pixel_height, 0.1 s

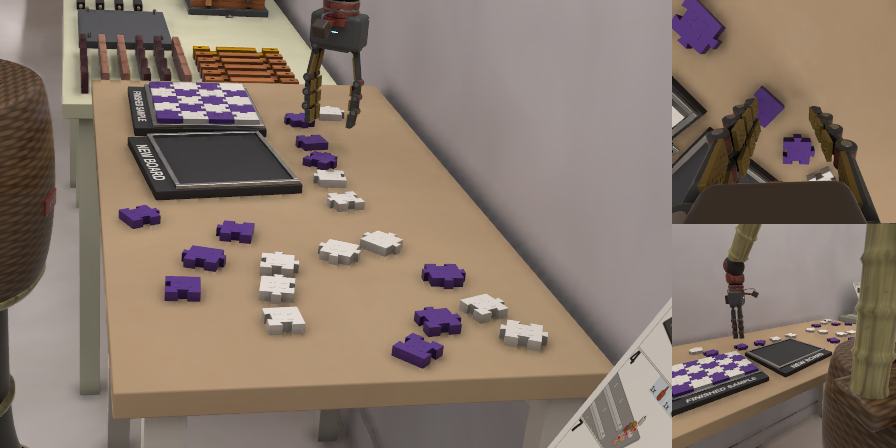R 44 591 1903, 0 100 -1, 93 0 -36, 60. Base. Camera 659, 3 39 92, 100 -9 0

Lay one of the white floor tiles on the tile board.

R331102065501477500500 B500500500
